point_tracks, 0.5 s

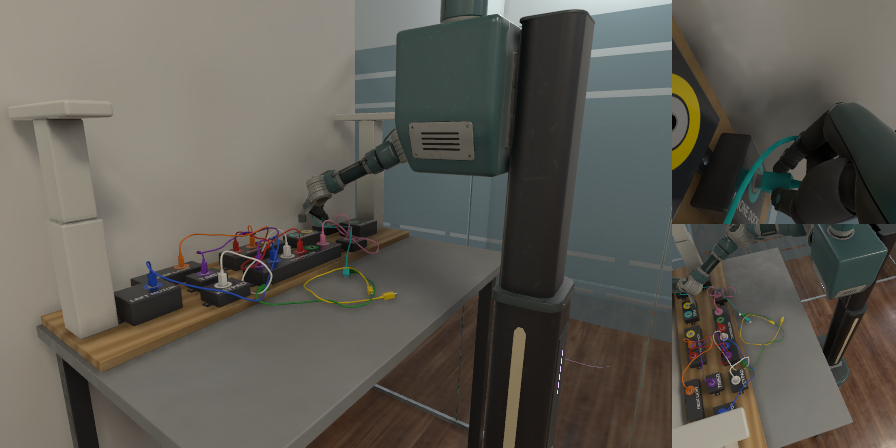R -48 -22 1490, 46 52 72, -73 -25 64, 1, tips 9 37 124, 16 61 127, 6 45 63, -10 43 56, -22 42 51. Base. Camera 402, -1 -97 -23
0: (305.0, 198.5, 1.403)
1: (323.8, 217.6, 1.483)
2: (319.7, 216.2, 1.497)
3: (0.009, 0.037, 0.124)
4: (0.016, 0.061, 0.127)
5: (0.006, 0.045, 0.063)
6: (-0.010, 0.043, 0.056)
7: (-0.022, 0.042, 0.051)
base: (0.000, 0.000, 0.000)

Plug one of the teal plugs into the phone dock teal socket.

0: (306.0, 200.3, 1.406)
1: (325.3, 219.3, 1.485)
2: (321.5, 218.0, 1.498)
3: (0.019, 0.071, 0.108)
4: (0.024, 0.020, 0.105)
6: (-0.010, 0.043, 0.057)
